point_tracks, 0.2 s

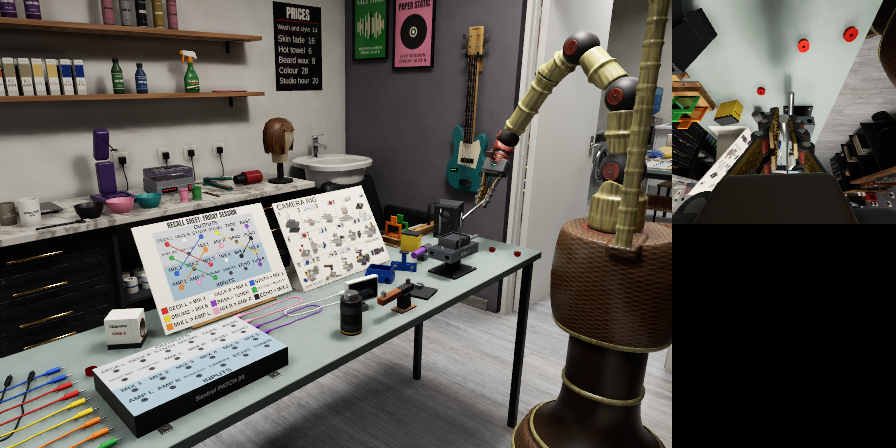R 557 -82 1881, -40 91 -13, 71 22 -67, 13. Base. Camera 629, -1 -96 -27
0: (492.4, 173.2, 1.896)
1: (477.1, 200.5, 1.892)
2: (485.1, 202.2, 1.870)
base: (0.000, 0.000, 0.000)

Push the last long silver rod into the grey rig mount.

0: (499.2, 187.3, 1.904)
1: (483.3, 212.3, 1.882)
2: (489.6, 213.6, 1.863)
